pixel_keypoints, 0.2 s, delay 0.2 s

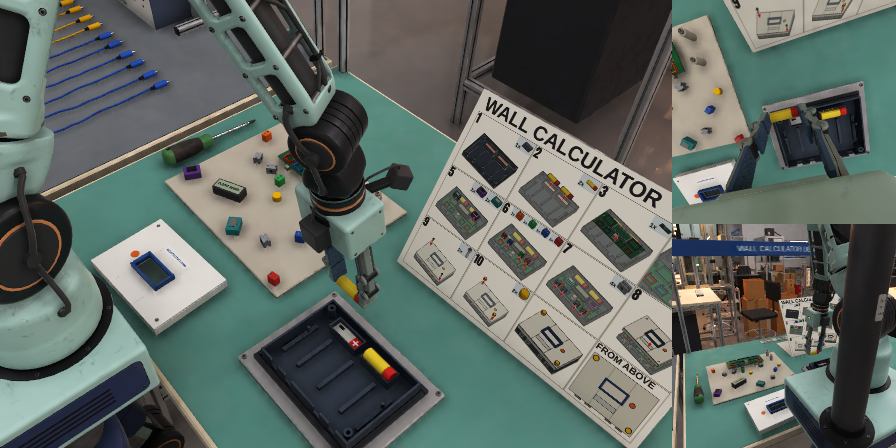R 21 77 873, 10 61 79, 65 56 -52, 49. Base. Camera 790, 0 -68 -73

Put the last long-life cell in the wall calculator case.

R501557489496612487524653492 B500500500
